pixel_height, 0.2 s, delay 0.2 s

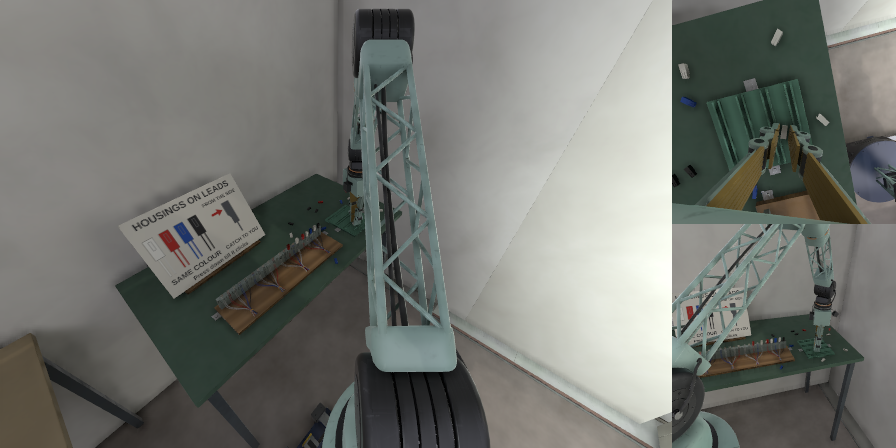R 90 779 961, 0 100 0, 47 0 -88, 19. Camera 820, 0 65 76, 100 0 0

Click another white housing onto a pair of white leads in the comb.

R354218037501501500481
